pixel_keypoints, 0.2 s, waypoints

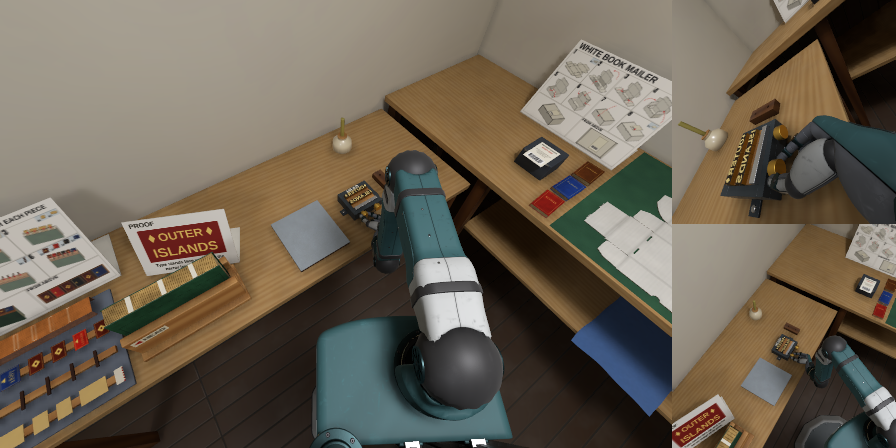R 109 -30 1067, -63 -50 59, 75 -22 62, 10, tips 14 30 125, 16 64 126, 6 45 70. Base. Head -2 58. Camera 923, 0 -53 -85

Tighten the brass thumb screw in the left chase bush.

R553512500525487497533484503t501495500i499503499m500500499 B500500500 E504500
